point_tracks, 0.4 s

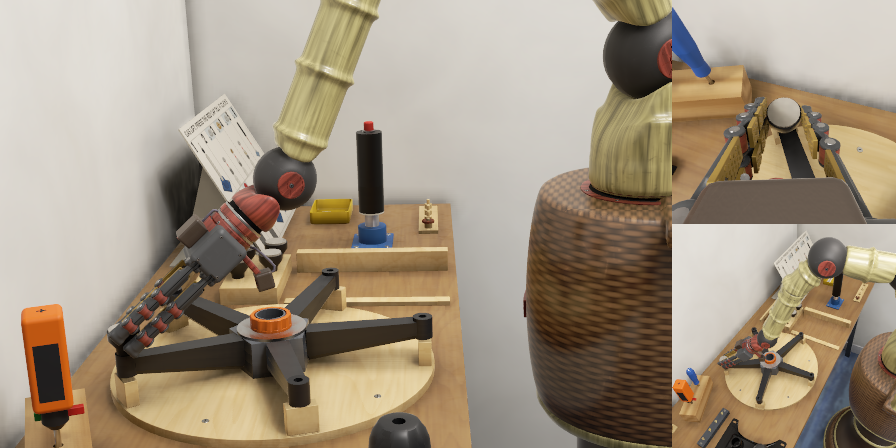R -264 135 1264, -72 70 0, -25 -26 93, 40. Base. Camera 582, -4 -96 -28
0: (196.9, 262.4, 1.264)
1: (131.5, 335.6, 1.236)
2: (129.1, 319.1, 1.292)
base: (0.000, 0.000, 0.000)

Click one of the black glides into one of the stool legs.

0: (196.8, 264.6, 1.263)
1: (131.1, 339.1, 1.231)
2: (128.6, 319.0, 1.297)
